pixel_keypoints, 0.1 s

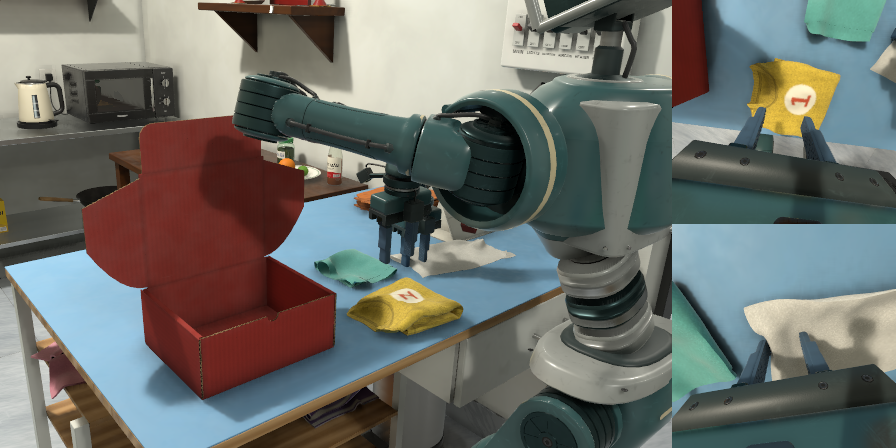R 183 81 1452, -2 93 36, 83 -19 53, 42. L 114 54 1161, -3 92 38, 80 -20 56, 50. Base. Camera 570, 3 -94 -33

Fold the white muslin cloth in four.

R580481501565558500588548502 L564451501 B500500500
